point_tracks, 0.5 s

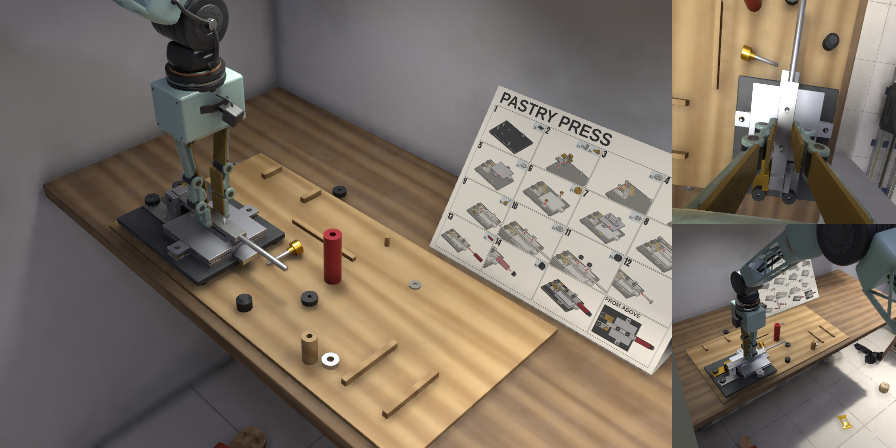R -211 -27 1296, 0 80 59, -72 41 -56, 23. Base. Camera 844, 0 -80 -60
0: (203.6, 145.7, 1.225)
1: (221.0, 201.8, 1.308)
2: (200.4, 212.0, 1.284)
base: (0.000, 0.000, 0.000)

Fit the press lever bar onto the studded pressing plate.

0: (203.6, 147.1, 1.225)
1: (223.3, 201.8, 1.311)
2: (197.9, 214.5, 1.281)
